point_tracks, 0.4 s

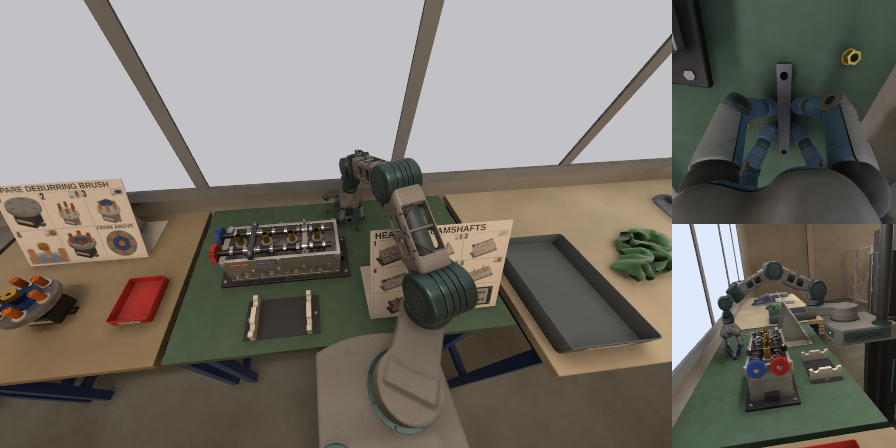R 53 -30 986, 0 66 75, 52 -64 57, 31, tips 0 -24 158, 27 0 157, 0 27 157, -27 0 158. Base. Head -6 49. Camera 743, 0 -66 -75
0: (348.4, 195.5, 0.896)
1: (344.2, 219.8, 0.971)
2: (349.9, 212.5, 1.000)
3: (0.000, -0.024, 0.158)
4: (0.027, 0.000, 0.157)
5: (0.000, 0.027, 0.157)
6: (-0.027, 0.000, 0.158)
base: (0.000, 0.000, 0.000)
head: (-0.101, 0.850)

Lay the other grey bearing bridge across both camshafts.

0: (348.4, 195.5, 0.896)
1: (344.8, 219.1, 0.974)
2: (349.4, 213.2, 0.997)
3: (0.000, -0.015, 0.156)
4: (0.021, 0.000, 0.156)
5: (0.000, 0.022, 0.155)
6: (-0.021, 0.000, 0.156)
head: (-0.104, 0.850)
